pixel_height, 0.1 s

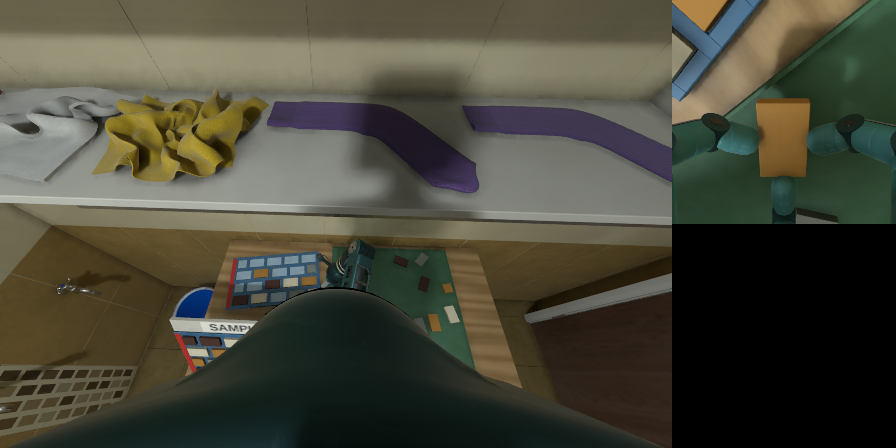R 18 841 269, 3 100 1, 94 -3 34, 36, tips 0 -28 137, 23 13 137, -21 12 135. Base. Head 0 57. Camera 892, 0 84 54, 100 0 0

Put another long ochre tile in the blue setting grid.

R326284051499481501486t500510494i489490493m506496498 B500500500 E501500
